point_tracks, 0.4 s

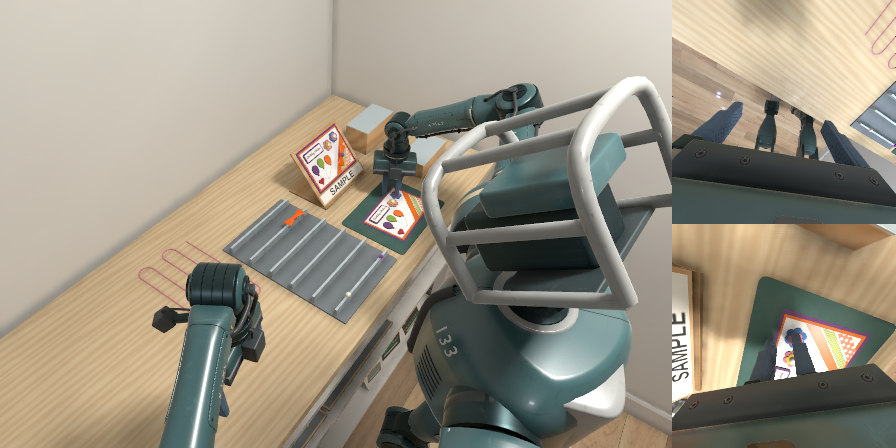R 152 -92 1364, -3 71 71, 100 6 -2, 23. L -147 224 744, -2 70 71, 29 -68 68, 110. Base. Camera 920, 2 -70 -71
0: (394.7, 154.9, 1.279)
1: (382.0, 189.3, 1.364)
2: (397.4, 190.1, 1.363)
10: (227.3, 327.4, 0.658)
11: (254.9, 335.1, 0.788)
12: (218.7, 411.3, 0.700)
base: (0.000, 0.000, 0.000)

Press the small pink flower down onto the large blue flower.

0: (395.3, 150.6, 1.265)
1: (382.5, 185.6, 1.350)
2: (397.9, 186.5, 1.350)
10: (227.3, 326.8, 0.660)
11: (254.9, 334.7, 0.789)
12: (218.8, 410.6, 0.701)
